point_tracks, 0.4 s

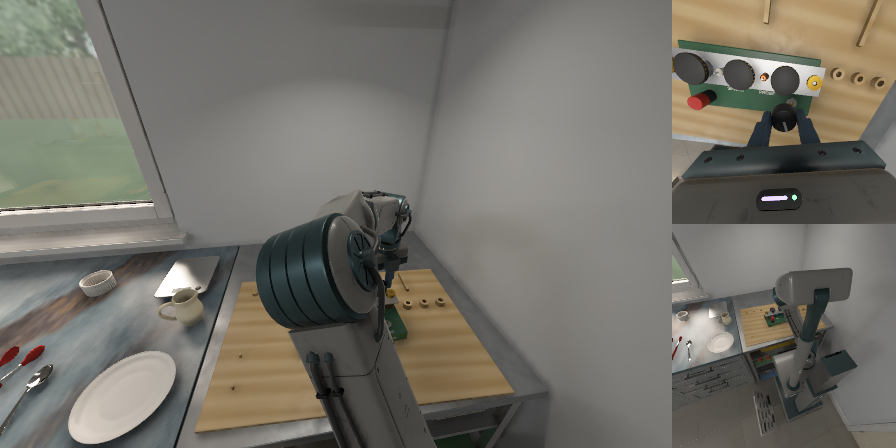R 119 162 671, 0 88 48, 92 -18 34, 35. Base. Camera 1539, 0 -88 -48
0: (384.1, 246.5, 0.613)
1: (370.7, 286.6, 0.662)
2: (388.4, 281.2, 0.681)
base: (0.000, 0.000, 0.000)

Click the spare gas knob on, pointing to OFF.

0: (392.8, 271.6, 0.626)
1: (384.7, 306.5, 0.683)
2: (392.0, 306.3, 0.684)
